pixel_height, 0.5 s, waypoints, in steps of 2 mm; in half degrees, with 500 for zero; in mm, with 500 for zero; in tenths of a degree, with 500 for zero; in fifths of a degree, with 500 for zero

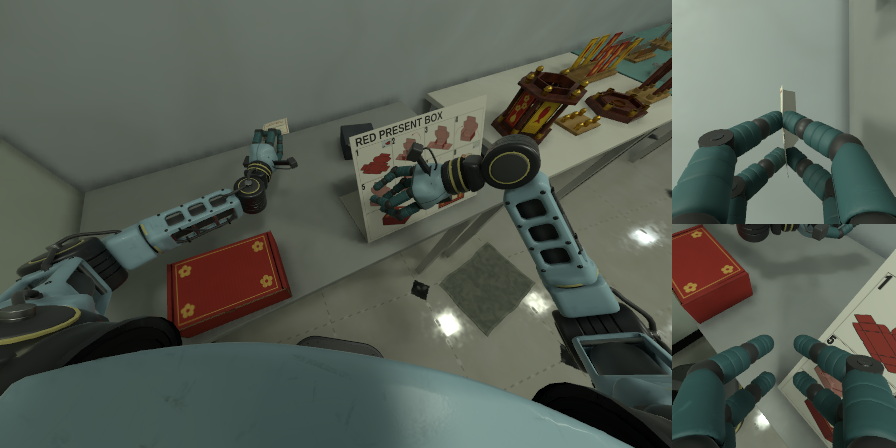R 101 378 304, -70 68 24, 28 -5 96, 16, tips 19 -16 131, 19 16 131, -19 16 131, -19 -16 131. L -180 408 550, 7 2 100, 6 100 -2, 0, tips 19 4 130, 19 -6 130, -19 -3 130, -19 7 132. Base. Head 8 58. Camera 1372, 0 85 53, 100 0 0

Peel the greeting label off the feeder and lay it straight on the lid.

R382196497500500500501t500500500i500500500m500500500r500500500 L272135482t500486492i500521488m500517492r500471481 B439450676
